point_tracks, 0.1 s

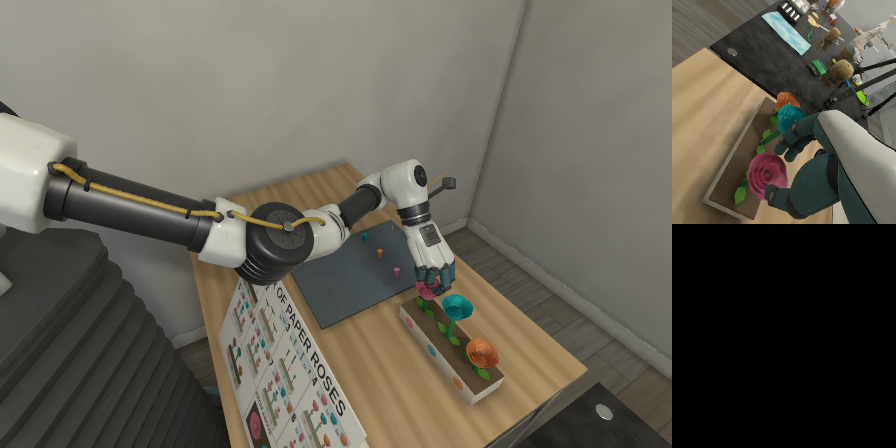R 205 118 685, 5 77 63, 43 56 -71, 34, tips 15 22 125, 24 71 126, 6 71 125, -10 40 66, -21 39 59. Base. Camera 697, -5 -77 -63
0: (439.0, 236.3, 0.609)
1: (422.2, 269.7, 0.704)
2: (438.4, 286.8, 0.666)
3: (0.015, 0.022, 0.125)
4: (0.024, 0.071, 0.126)
5: (0.006, 0.071, 0.125)
6: (-0.010, 0.040, 0.066)
7: (-0.021, 0.039, 0.059)
base: (0.000, 0.000, 0.000)

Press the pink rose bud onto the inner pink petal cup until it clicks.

0: (439.9, 232.0, 0.605)
1: (422.5, 266.5, 0.700)
2: (439.4, 283.2, 0.662)
5: (0.006, 0.072, 0.125)
